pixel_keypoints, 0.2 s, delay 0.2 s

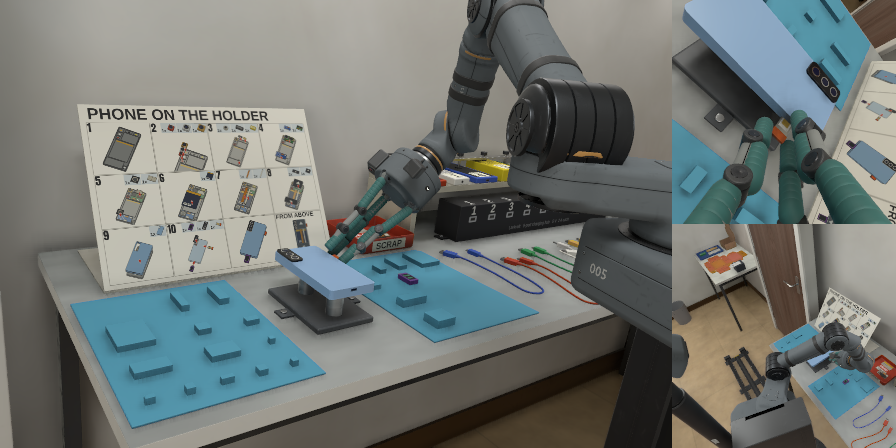R 4 42 943, -70 69 -22, -47 -66 -59, 21. Base. Camera 390, 10 -95 -30

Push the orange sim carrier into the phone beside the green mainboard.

R546464495503552496489524492 B500500500
